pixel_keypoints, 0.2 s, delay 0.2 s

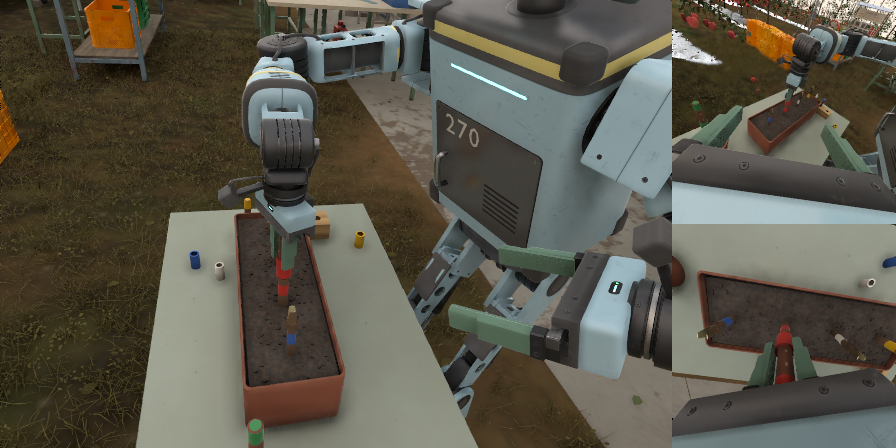R -90 55 724, -10 81 58, -56 -53 64, 24. L 154 60 429, -75 -13 65, 63 -42 65, 110. Base. Camera 706, 9 -80 -59

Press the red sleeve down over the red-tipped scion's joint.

R448460502455564494438533509 L793635495674542496623642495 B500500500
